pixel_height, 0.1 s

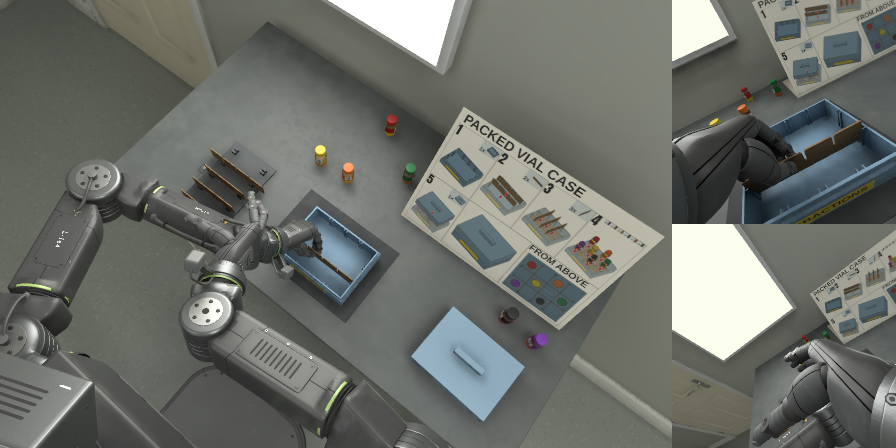R -171 711 304, -54 28 79, 84 28 47, 81, tips 13 -10 103, 18 89 104, 3 90 105, -11 90 102, -24 88 86. L -45 1047 350, 29 94 -15, -60 6 -80, 0, tips 13 -33 104, 20 -43 105, 6 -43 105, -8 -33 50, -17 -33 45. Base. Camera 1093, 0 93 37, 100 0 0

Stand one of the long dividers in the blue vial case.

R222208382 L314251039500500500500t502487495i498506498m499506496r500500500l500500500 B500500500
